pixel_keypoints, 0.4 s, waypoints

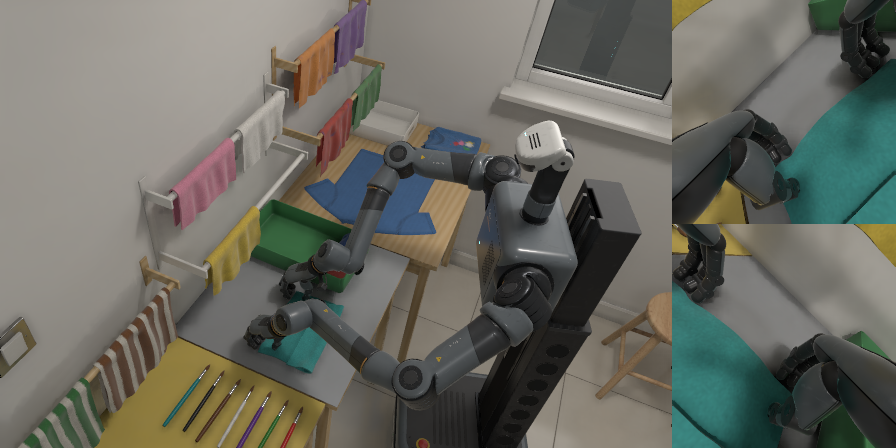R -119 218 1698, -2 73 68, -96 -20 18, 32, tips 17 24 123, 26 72 125, 6 73 124, -15 70 121. L -191 333 1569, -2 75 67, 85 36 -39, 31, tips 17 -25 123, 26 -72 124, 6 -73 124, -15 -70 121. Base. Camera 1346, 7 -73 -68

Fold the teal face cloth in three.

R460566500468609500455604499t500512498i499491499m500494500r500495500 L431636499436678503431673496t503468489i499520495m500514497r501507500 B500500500
